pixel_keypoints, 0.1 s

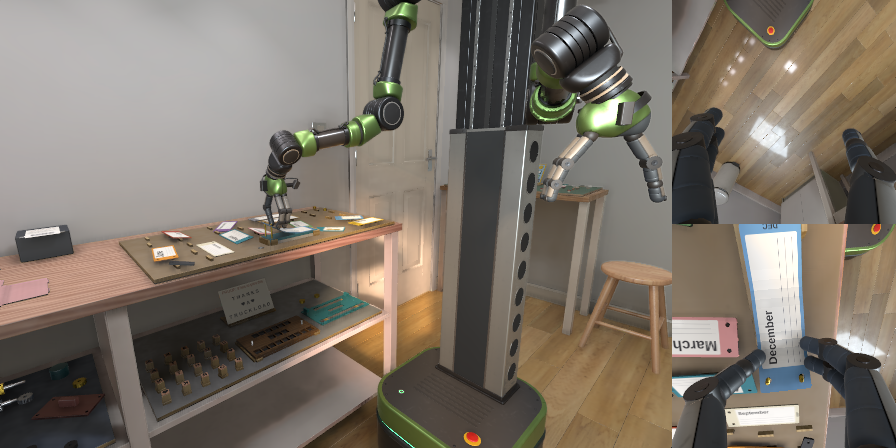R -183 -4 1049, 2 98 20, 66 14 -74, 39, tips 0 -29 145, 12 25 146, -12 29 144. L 422 -50 540, 3 98 22, 97 3 -25, 126, tips 0 75 145, 12 -74 147, -12 -74 147. Base. Camera 295, -3 -97 -22

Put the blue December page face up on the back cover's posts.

R437441498433497502445502496t500500501i500503500m500499504 L774334498 B500500500
